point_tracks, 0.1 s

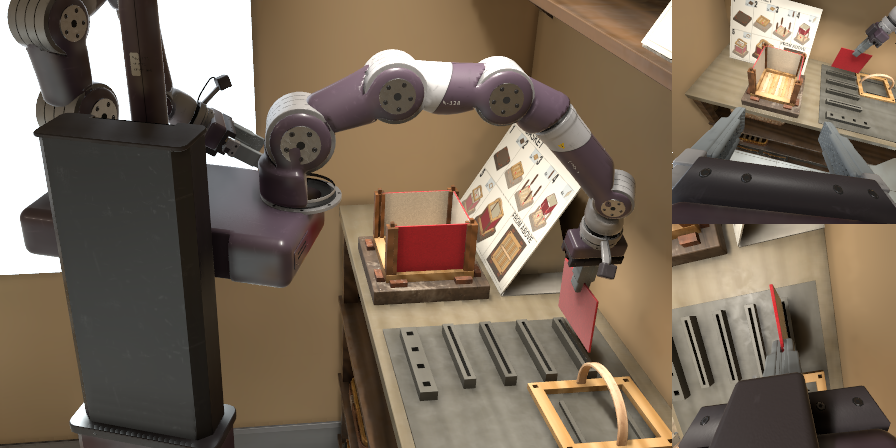R 448 107 1475, -3 70 72, 99 -5 9, 3. L -148 -140 1581, 82 40 41, 21 45 -87, 94. Base. Camera 1762, 0 -89 -45
0: (596.8, 236.6, 1.389)
1: (573.7, 281.9, 1.474)
2: (585.7, 281.1, 1.476)
10: (205.6, 124.2, 1.532)
11: (263.5, 163.1, 1.531)
12: (256.1, 141.2, 1.630)
base: (0.000, 0.000, 0.000)

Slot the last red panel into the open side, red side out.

0: (572.6, 219.3, 1.395)
1: (551.2, 265.2, 1.480)
2: (561.7, 264.7, 1.482)
10: (205.6, 124.2, 1.532)
11: (263.5, 163.1, 1.531)
12: (256.0, 141.2, 1.630)
